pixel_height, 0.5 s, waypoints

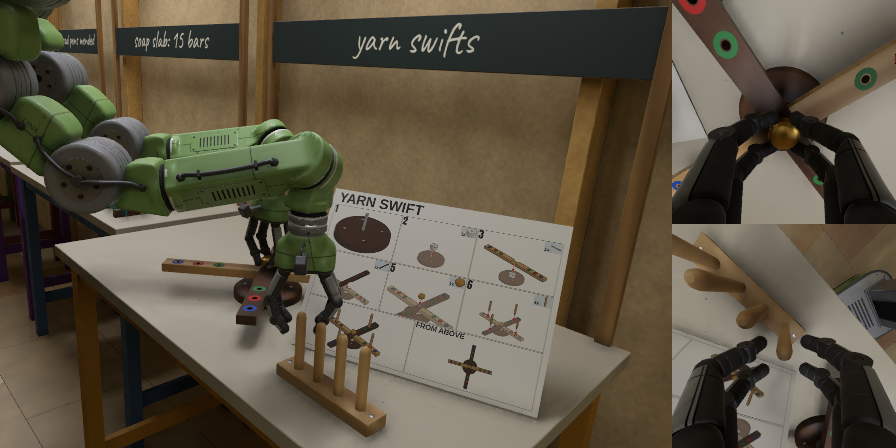R -28 376 751, 0 100 0, -100 0 2, 37, tips 18 -26 146, 18 27 147, -18 26 147, -18 -26 147. L -119 389 1055, -1 100 0, -80 0 60, 11, tips 19 13 146, 18 -14 146, -18 -14 146, -18 14 146. Base. Camera 470, 2 27 96, 100 -7 0

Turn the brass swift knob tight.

R302320094500500500501t500500500i500499500m500500500r500500500 L268259081499624500489t499493497i500511496m500511496r500489495 B500500500
